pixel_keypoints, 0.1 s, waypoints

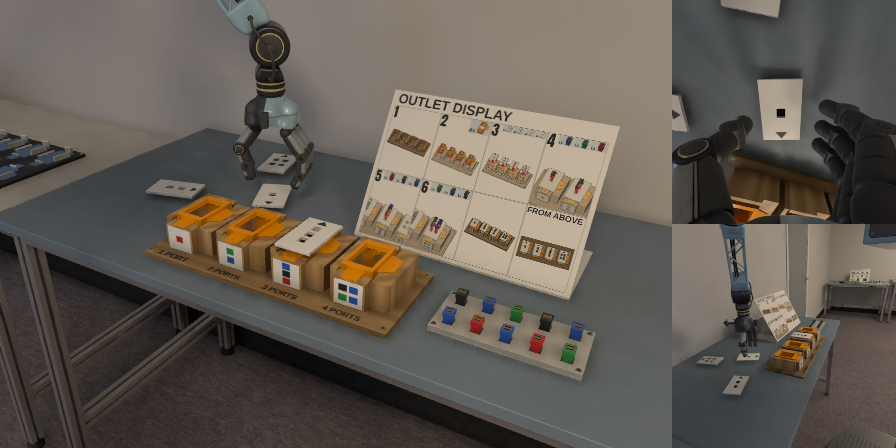R -136 -113 1336, -1 89 45, 99 9 -15, 85, tips 0 -55 176, 30 54 178, 0 53 178, -30 54 178. Camera 577, 1 -89 -46

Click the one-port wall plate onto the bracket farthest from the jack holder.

R435352505413427505462433505t500500500i500501500m500500500r500501500
